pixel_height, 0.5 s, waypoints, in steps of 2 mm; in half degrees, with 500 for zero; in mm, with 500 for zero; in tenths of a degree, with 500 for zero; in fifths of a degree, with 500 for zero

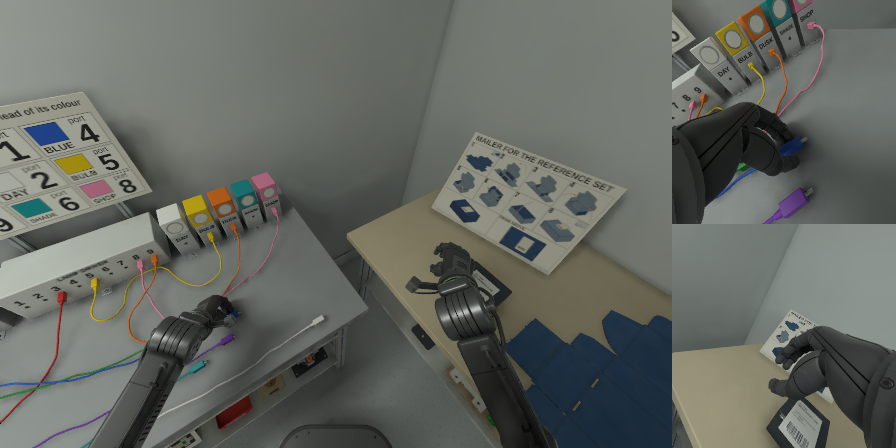R 232 498 335, -2 85 52, 48 -45 76, 21, tips 13 22 104, 20 56 106, 5 57 105, -8 34 56, -18 33 50. L -273 648 267, 23 97 11, 43 0 -90, 21, tips 13 -22 105, 20 -57 105, 6 -56 105, -8 -34 55, -18 -33 50. Base. Head 0 48. Camera 1513, 0 74 67, 100 0 0

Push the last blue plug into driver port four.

R436259508500500500499t500499501i500500500m500500500l501500499 L228315432500500500490t500495500i500504500m500505500r500500500l500500500 B500500500
